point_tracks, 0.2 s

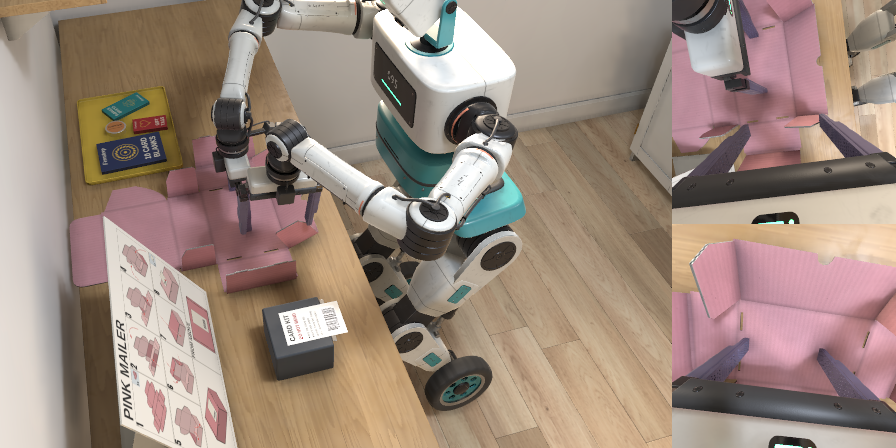R -218 -41 1689, -1 70 72, 29 69 -67, 127. L -124 -4 1541, -14 56 81, 96 -13 26, 128. Base. Camera 1199, 1 -70 -72
0: (234.5, 164.8, 1.603)
1: (232.5, 183.5, 1.738)
2: (245.5, 227.2, 1.640)
10: (279.9, 186.2, 1.443)
11: (309.6, 216.5, 1.560)
12: (239.8, 226.0, 1.522)
base: (0.000, 0.000, 0.000)

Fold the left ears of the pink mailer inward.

0: (235.0, 170.4, 1.615)
1: (233.2, 188.4, 1.750)
2: (246.3, 232.2, 1.651)
10: (264.6, 187.9, 1.434)
11: (294.3, 218.9, 1.552)
12: (223.7, 227.6, 1.510)
